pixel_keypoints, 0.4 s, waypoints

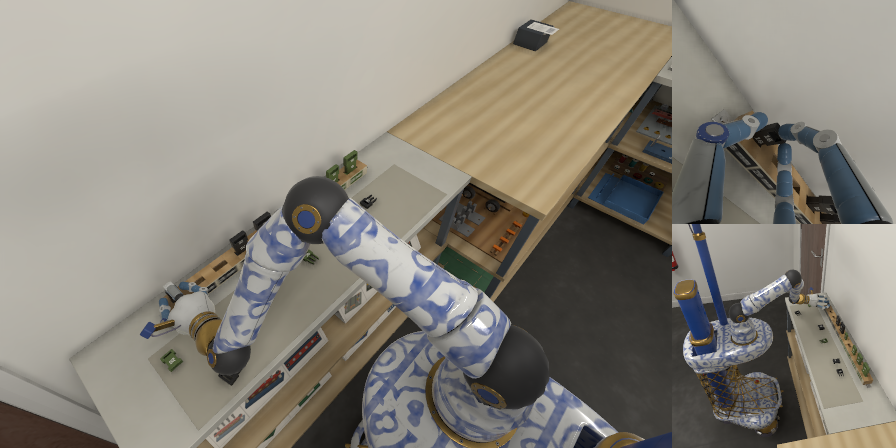R -365 147 816, -70 -33 64, 48 -88 7, 24, tips 0 -30 147, 2 1 143, -23 14 147. Base. Camera 793, -2 -64 -77

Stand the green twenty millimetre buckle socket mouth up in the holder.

R368639466338628473338602463t500501500i499500498m500500500 B500500500
